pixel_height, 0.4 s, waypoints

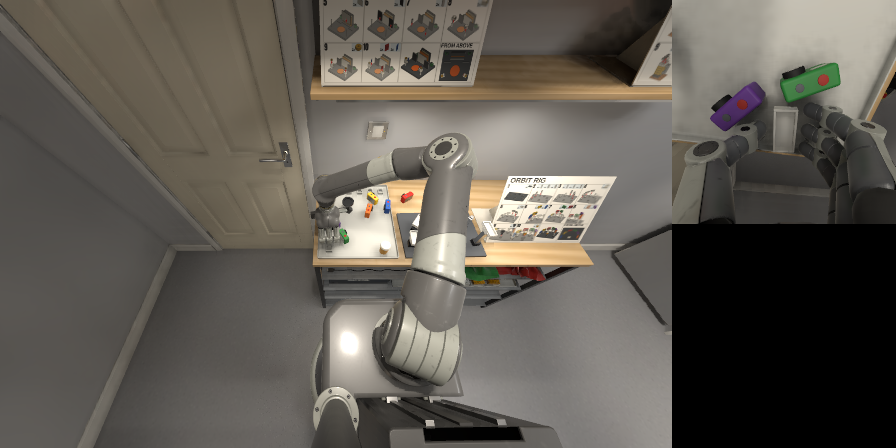R -34 861 520, 1 100 -3, 13 -4 -99, 46, tips 0 -36 176, 30 34 178, 0 33 178, -30 33 178. Base. Camera 896, 0 84 55, 100 0 0

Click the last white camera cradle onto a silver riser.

R327232033501500501496t500504500i500496500m500497500r500496500 B500500500
